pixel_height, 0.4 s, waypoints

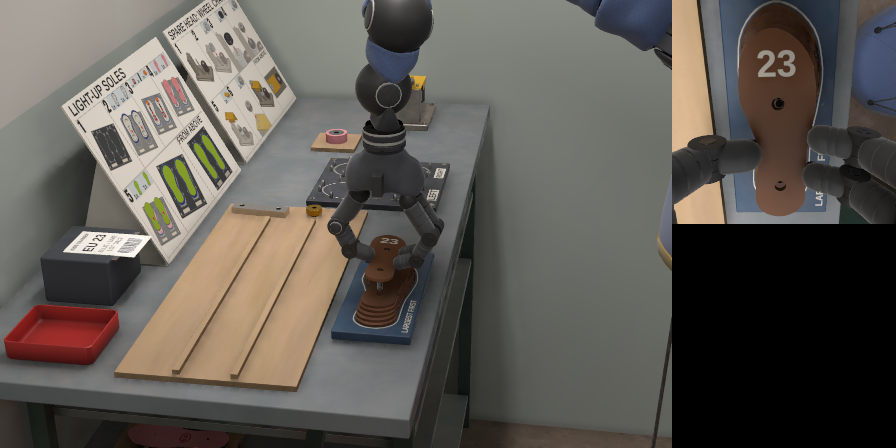R 54 715 1468, 0 100 0, 96 0 -26, 31, tips 0 -28 159, 15 26 160, -15 25 160. Camera 789, -1 41 91, 100 3 0

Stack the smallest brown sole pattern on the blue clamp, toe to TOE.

R383262072500500500486t500504498i500495498m500498499
